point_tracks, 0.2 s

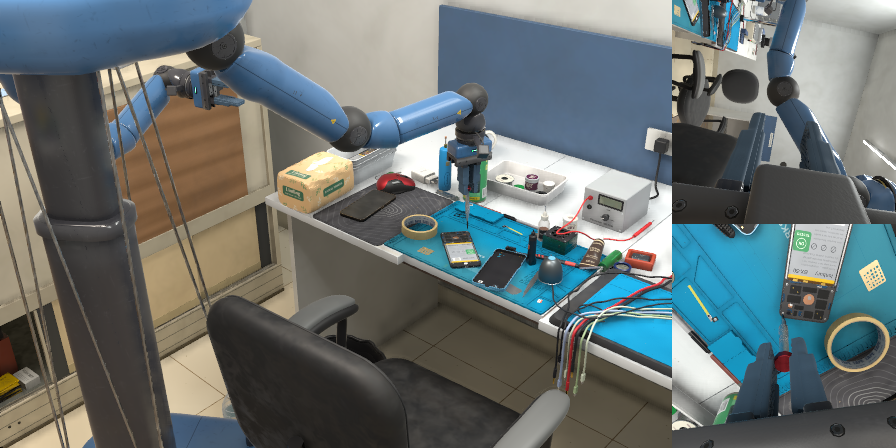R 317 -88 1961, 4 87 49, -93 21 -30, 16. L -241 -317 1981, 85 22 -47, -4 -87 -49, 35. Base. Camera 1774, -4 -87 -49
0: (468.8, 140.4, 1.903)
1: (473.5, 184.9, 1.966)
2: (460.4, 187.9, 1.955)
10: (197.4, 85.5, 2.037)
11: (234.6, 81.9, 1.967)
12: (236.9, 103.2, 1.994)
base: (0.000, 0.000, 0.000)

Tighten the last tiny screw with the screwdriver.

0: (468.4, 140.5, 1.902)
1: (469.0, 185.1, 1.966)
2: (464.1, 188.1, 1.953)
10: (197.4, 85.5, 2.037)
11: (234.5, 81.9, 1.967)
12: (236.8, 103.2, 1.994)
